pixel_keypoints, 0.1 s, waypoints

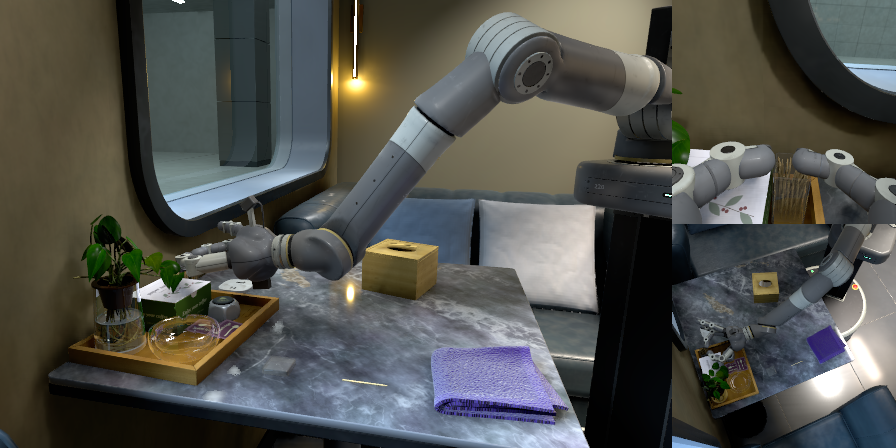R -269 60 889, -96 6 26, 24 -21 95, 14, tips 0 -20 158, 30 124 157, 0 17 160, -30 124 157. Camera 354, 1 -98 -21

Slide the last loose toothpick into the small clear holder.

R426524484361531487369526482t500501499i500499501m500500500r500499501
